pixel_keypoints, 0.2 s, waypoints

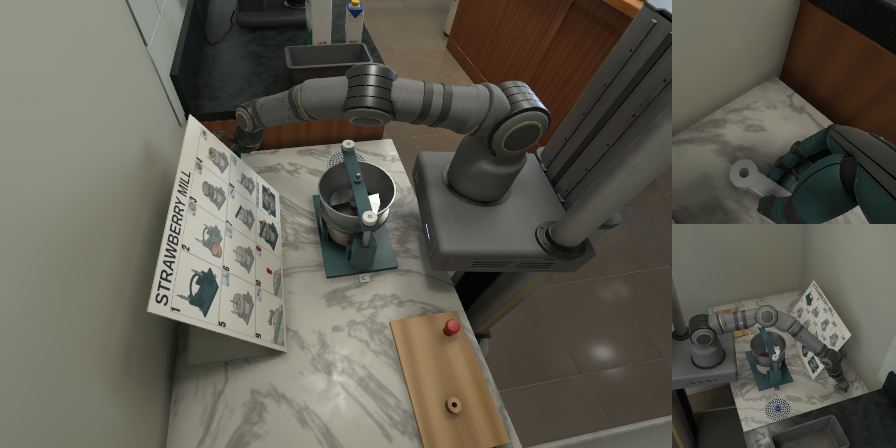R -281 -134 899, -22 88 43, -37 -48 79, 13, tips 13 26 105, 20 51 105, 5 53 105. Base. Camera 666, 3 -60 -80

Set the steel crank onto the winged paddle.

R403363500400429506399425494t501519494i499493498m500493498
